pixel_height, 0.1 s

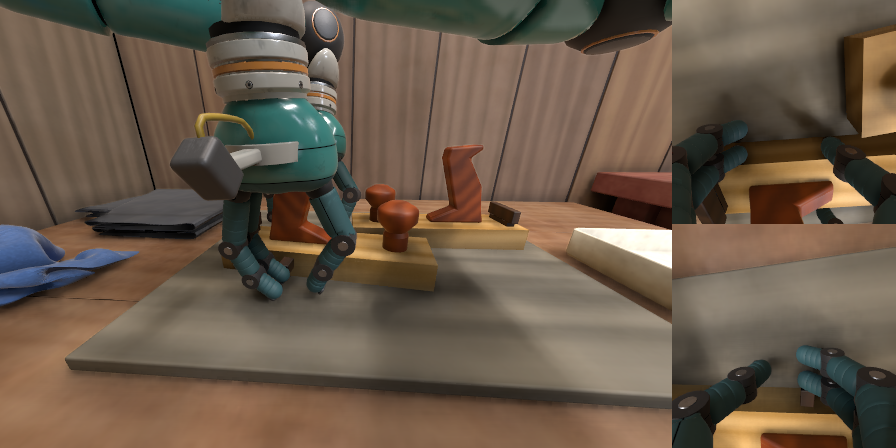R -38 121 189, 6 99 10, -99 4 14, 20, tips 0 -19 145, 12 18 147, -12 19 146. L -35 113 306, -4 98 -19, 95 -2 -32, 60, tips 0 39 145, 12 -38 147, -12 -38 146. Base. Head -5 20. Camera 155, 0 34 94, 100 0 0

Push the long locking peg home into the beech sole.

R298271036502502500501t500501500i500500500m500499500 L309228040498501501499t500501500i500500500m500504501 B500500500
